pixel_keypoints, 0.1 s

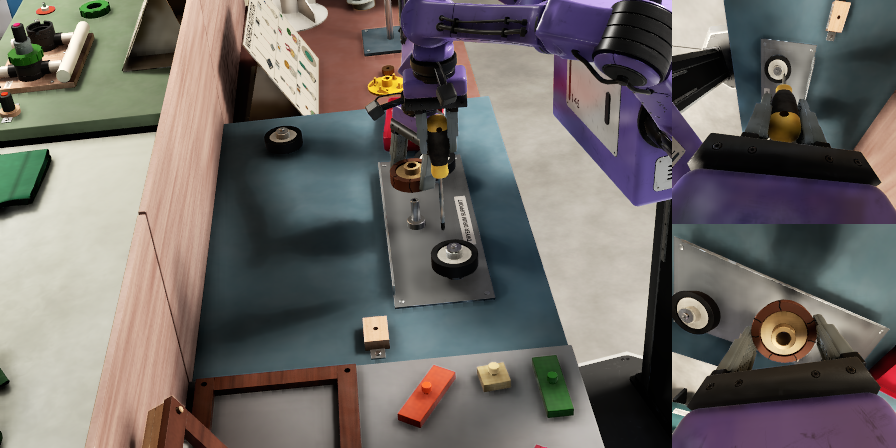R 138 -92 1870, -6 87 48, -55 -43 72, 78. L 161 -129 1636, 10 81 57, -99 6 10, 35. Base. Camera 1123, -10 -81 -57

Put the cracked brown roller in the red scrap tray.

R573300519577405521556374519 L597275500586378500615376500 B500500500
